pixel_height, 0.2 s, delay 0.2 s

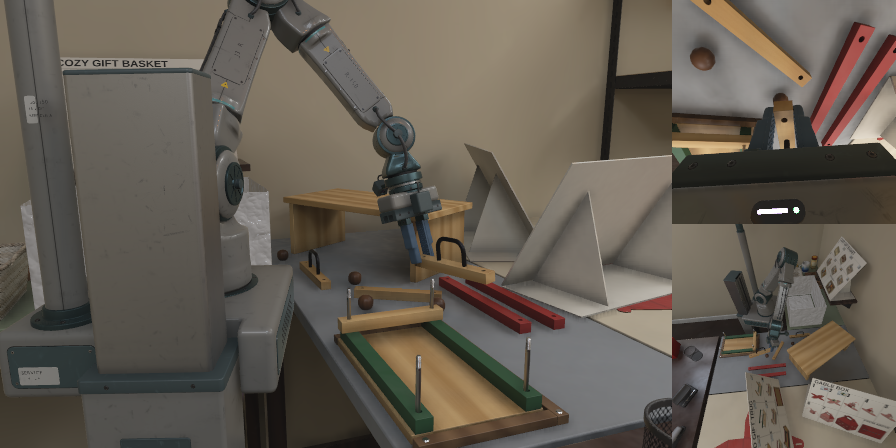R 154 253 941, 22 96 -20, 83 -7 55, 21. Base. Camera 350, 0 20 98, 100 2 0

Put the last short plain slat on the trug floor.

R453292047501524507479 B500500500
